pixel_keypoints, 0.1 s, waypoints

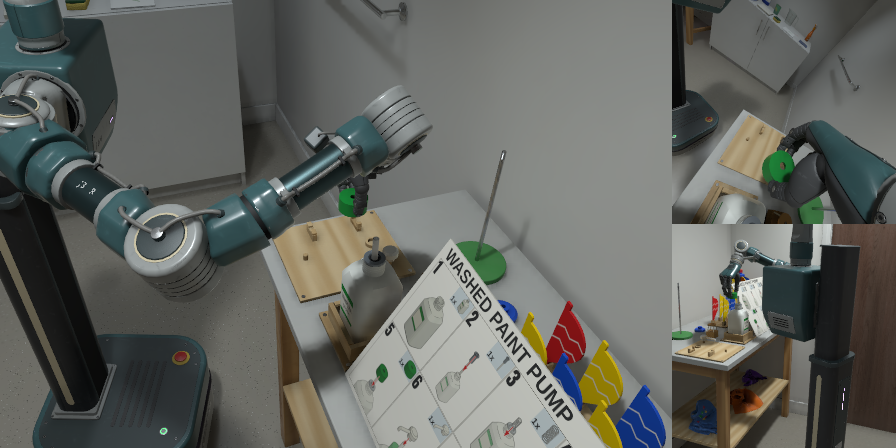R 27 -43 955, -5 77 64, -26 -62 74, 39, tips 15 18 124, 24 71 125, 6 71 125, -10 43 56, -22 42 51. Base. Camera 816, 4 -77 -64

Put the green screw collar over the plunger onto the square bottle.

R547378449547490459532467446t502530492i498485496m500485495r500499501l500500500 B500500500
